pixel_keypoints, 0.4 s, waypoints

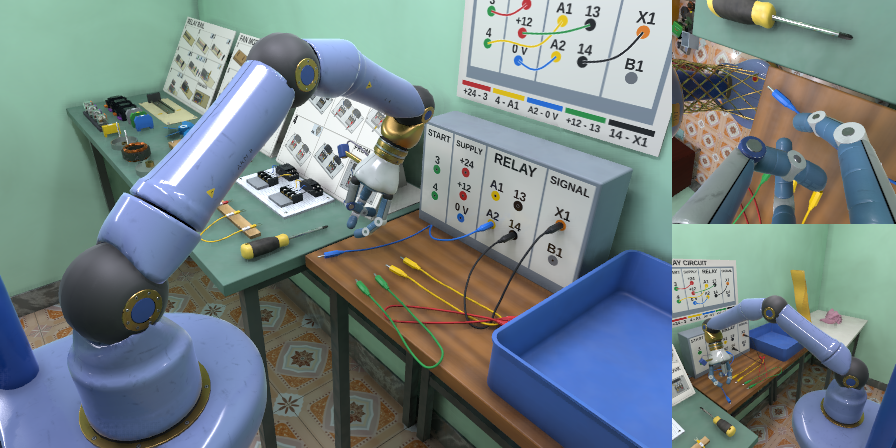R 30 3 1017, -43 84 34, 83 21 52, 28, tips 0 28 102, 16 10 147, -16 10 147. Base. Camera 582, -2 -86 -50

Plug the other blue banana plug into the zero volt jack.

R541440520500512518521522515t500500500i500500500m499500500 B500500501
